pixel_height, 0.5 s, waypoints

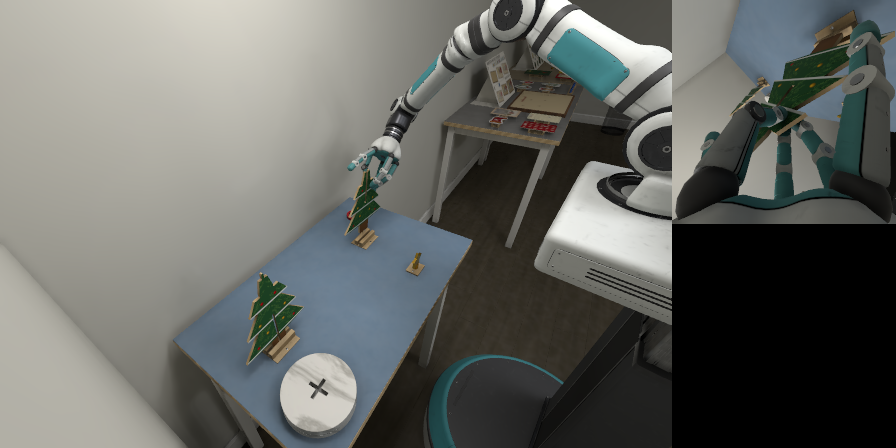R 86 494 847, -45 67 -59, 80 0 -60, 2, tips 0 -7 144, 99 -32 141, 6 8 147, -5 8 147, -96 -31 142. Camera 702, -3 61 79, 100 5 0

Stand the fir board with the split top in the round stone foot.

R370179220500500500524t500527477i497501502m482476476r519473474l505501502
